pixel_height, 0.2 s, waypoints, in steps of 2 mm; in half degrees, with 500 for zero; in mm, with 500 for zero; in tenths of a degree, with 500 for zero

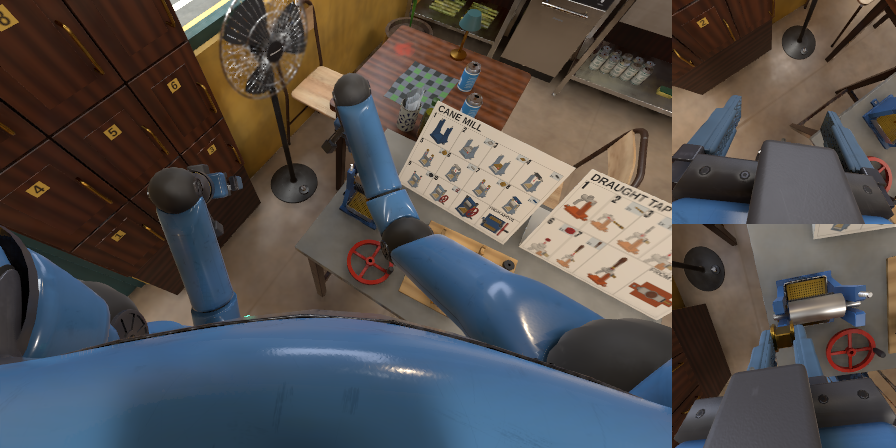R 60 635 530, 13 98 18, 83 -1 -56, 24. L -283 583 374, -11 82 56, 98 0 19, 94. Base. Camera 1708, 0 90 43, 100 0 0

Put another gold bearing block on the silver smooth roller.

R354153521501500500476 L216186562 B500500500
